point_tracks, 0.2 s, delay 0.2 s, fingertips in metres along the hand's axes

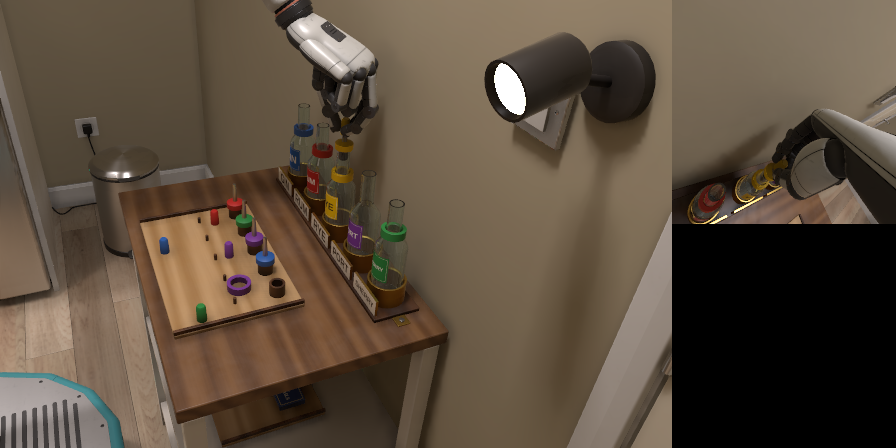R 14 -179 1052, -1 82 57, 93 22 -29, 3, tips 21 53 175, 35 79 178, 8 76 176, -14 61 79, -31 60 72. Base. Camera 690, 5 -83 -56
0: (344.3, 55.7, 0.984)
1: (337.0, 121.1, 1.056)
2: (349.2, 123.3, 1.049)
3 thumb: (0.021, 0.053, 0.175)
4 index: (0.035, 0.079, 0.178)
5 middle: (0.008, 0.076, 0.176)
6 ring: (-0.014, 0.061, 0.079)
7 little: (-0.031, 0.060, 0.072)
base: (0.000, 0.000, 0.000)

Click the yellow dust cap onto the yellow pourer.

0: (344.7, 46.6, 0.974)
1: (338.3, 113.2, 1.046)
2: (349.0, 115.1, 1.041)
3 thumb: (0.023, 0.068, 0.171)
4 index: (0.032, 0.069, 0.174)
5 middle: (0.008, 0.070, 0.174)
6 ring: (-0.015, 0.061, 0.079)
7 little: (-0.030, 0.060, 0.072)
